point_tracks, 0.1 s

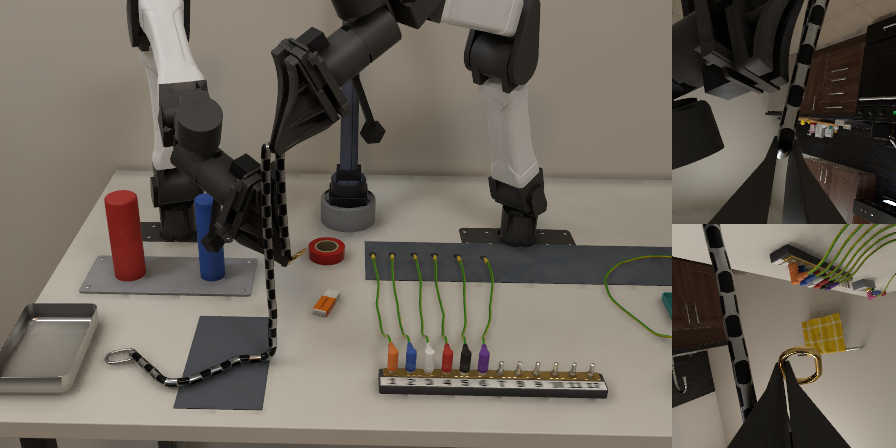R -71 45 1079, 76 61 -23, 55 -41 73, 4. L -67 -97 996, -77 63 -12, 47 43 -77, 10. Camera 710, 1 -88 -48
0: (215.7, 202.3, 1.106)
1: (276.3, 260.7, 1.070)
2: (286.9, 252.7, 1.087)
10: (354.9, 83.7, 1.011)
11: (285.4, 147.9, 0.985)
12: (275.0, 139.3, 1.008)

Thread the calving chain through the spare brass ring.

0: (215.7, 202.2, 1.106)
1: (277.1, 260.0, 1.071)
2: (286.1, 253.3, 1.086)
10: (358.4, 81.0, 1.017)
11: (287.2, 142.7, 0.993)
12: (280.3, 137.1, 1.009)
